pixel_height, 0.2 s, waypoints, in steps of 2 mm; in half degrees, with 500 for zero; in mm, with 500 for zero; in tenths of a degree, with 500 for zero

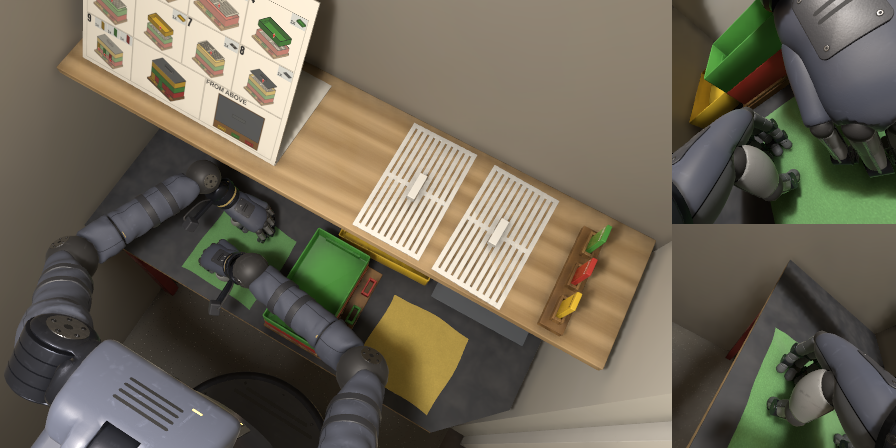R -237 1380 383, 0 100 1, -82 0 57, 31, tips 15 22 125, 21 69 126, 4 66 125, -12 65 122, -27 67 109. L -166 1380 484, 0 100 0, -91 0 42, 27, tips 15 -26 124, 21 -69 126, 4 -67 125, -13 -64 122, -28 -68 109. Base. Camera 2115, 2 94 35, 100 -3 0

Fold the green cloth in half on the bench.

R220273365498501500495t500501500i500499499m500492500r500492500l500493500 L251232366500501500491t500495500i500501499m500508500r500510500l500510500 B500500500
